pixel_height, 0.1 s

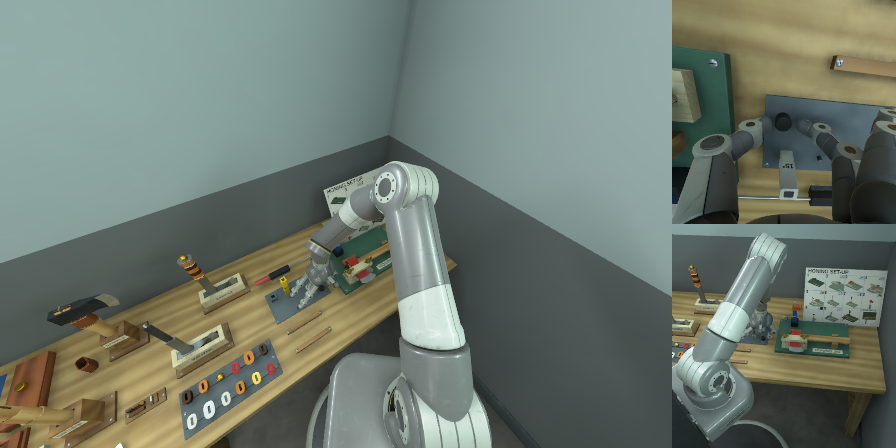R -63 886 462, -3 100 -3, -80 -4 -59, 33, tips 0 -29 176, 30 122 160, 0 27 178, -30 124 157. Base. Camera 917, 0 73 68, 100 0 0

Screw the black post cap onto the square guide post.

R320286029500500500501t500500500i500504496m500500500r500500500 B500500500
